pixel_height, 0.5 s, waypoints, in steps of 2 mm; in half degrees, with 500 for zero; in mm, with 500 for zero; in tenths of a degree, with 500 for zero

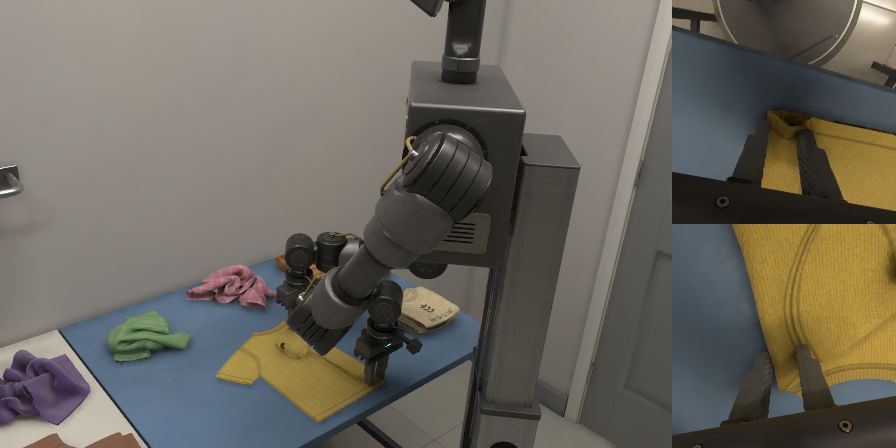R -61 939 1434, 0 100 0, -74 0 -67, 24. L 124 938 1225, -5 100 7, -74 1 -67, 26. Base. Camera 1755, 2 41 91, 100 -4 0

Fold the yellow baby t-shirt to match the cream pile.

R296324406500500499490 L372377407500501500488 B500500500
